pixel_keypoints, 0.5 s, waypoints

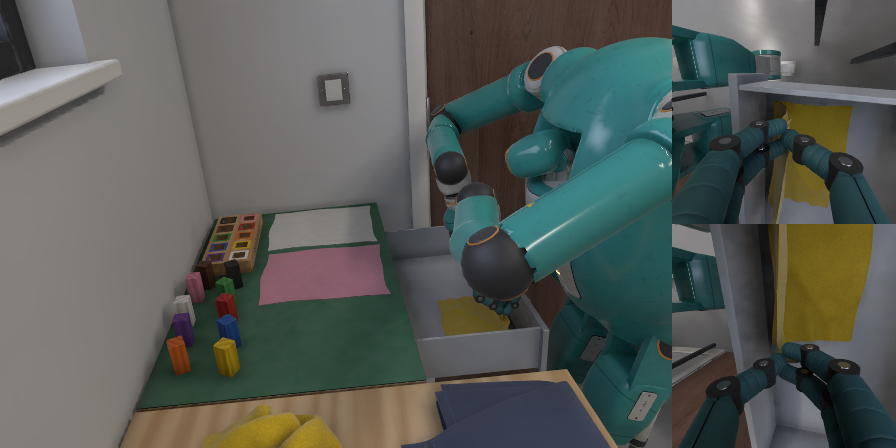R 322 80 1255, 32 86 40, -94 31 10, 0, tips 0 -6 146, 12 6 147, -12 1 146. L 327 162 1069, 32 86 40, -95 31 9, 0, tips 0 6 146, 12 -5 147, -12 -3 147. Base. Camera 1415, -10 -91 -41

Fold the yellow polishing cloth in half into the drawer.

R623499509634565510623568509t500519490i500486493m500489494 L648563510648641511658639512t500482491i500513494m500514493 B500500500
